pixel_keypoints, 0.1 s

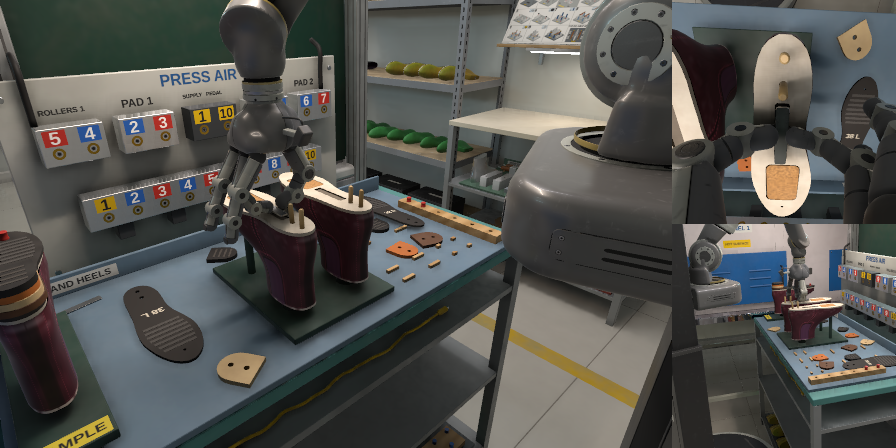R -103 -25 712, 2 90 43, -77 29 -57, 7, tips 0 -18 158, 30 94 176, 0 12 159, -30 99 175. Base. Camera 479, -2 -91 -42

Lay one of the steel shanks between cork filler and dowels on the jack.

R431371501442475498432480503t500504497i500500500m500495497r500500500 B500500500
